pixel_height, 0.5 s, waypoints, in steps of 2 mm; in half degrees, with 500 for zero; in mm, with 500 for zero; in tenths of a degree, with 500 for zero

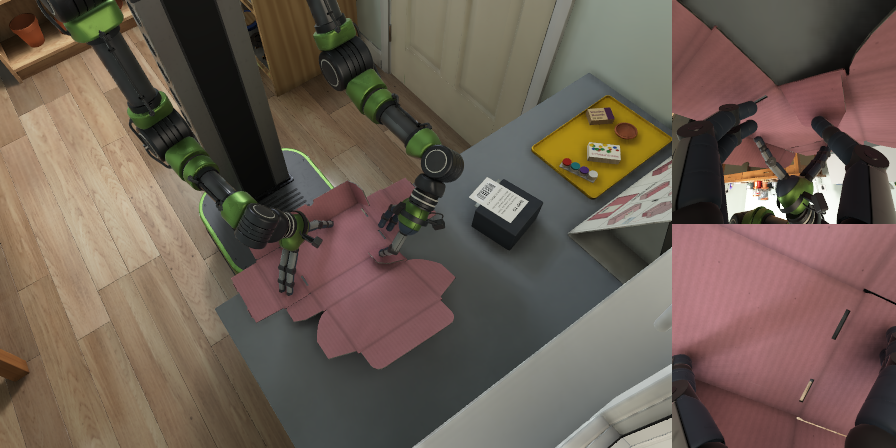R -166 1126 577, 21 97 -14, -50 -2 -86, 126, tips 0 -103 127, 12 102 129, -12 102 128. L 20 1082 603, -52 85 -1, -14 -9 -99, 60, tips 0 40 146, 12 -37 147, -12 -37 147. Base. Camera 1845, -8 86 51, 100 9 0

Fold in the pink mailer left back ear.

R309260355501501500500t500505504i500500500m500495503 L406207400508484504499t500500500i500499500m500499500 B500500500
